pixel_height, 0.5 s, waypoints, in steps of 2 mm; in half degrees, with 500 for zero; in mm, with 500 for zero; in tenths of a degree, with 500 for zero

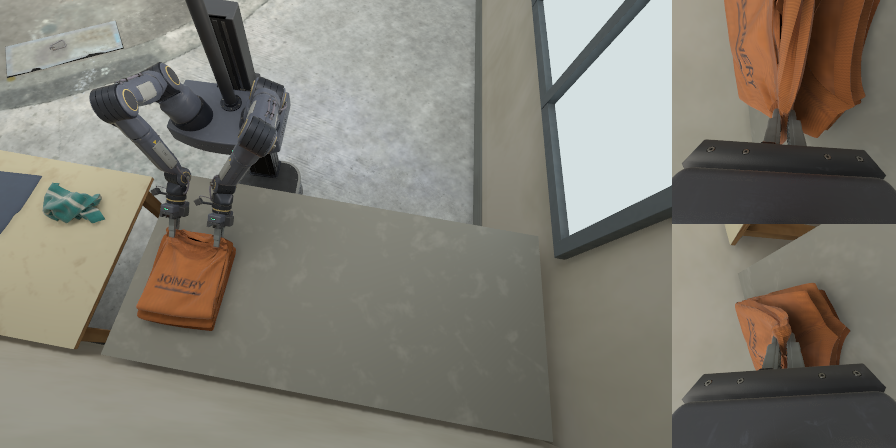R -569 1168 432, -17 59 -79, 15 81 57, 8. L -398 1167 396, -17 59 -79, 15 80 57, 8. Base. Camera 2069, 4 92 38, 100 -4 0

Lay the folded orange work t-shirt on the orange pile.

R173233445501499500497 L217242446500499500496 B500500500
